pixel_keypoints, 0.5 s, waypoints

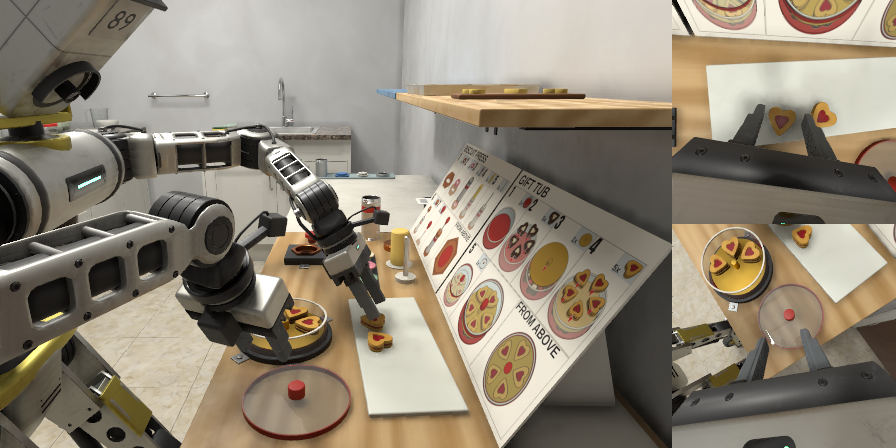R -89 148 560, 20 69 70, 92 11 -38, 45. L 69 142 815, 49 86 14, -24 28 -93, 52. Base. Camera 424, 0 -96 -29

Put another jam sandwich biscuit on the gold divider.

R391591500 L505550508534649511540623505 B500500500
